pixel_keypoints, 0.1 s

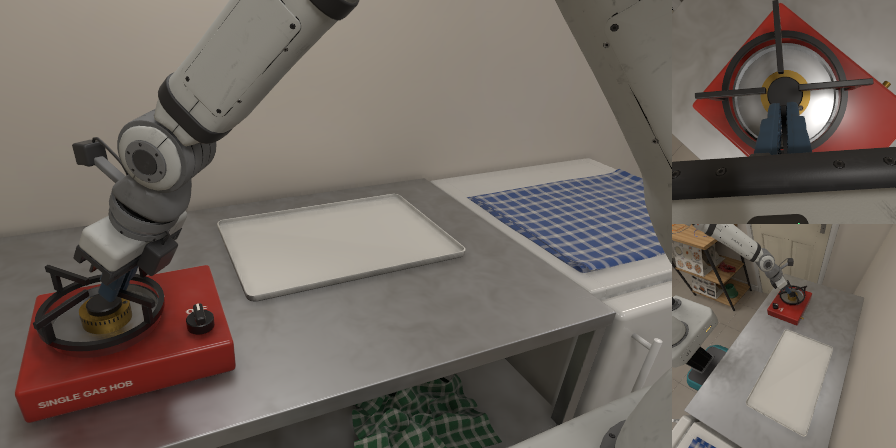R -267 76 583, -49 67 56, 38 -41 82, 5. Camera 464, 3 -88 -47

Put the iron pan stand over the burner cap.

R307497507274602510287589503
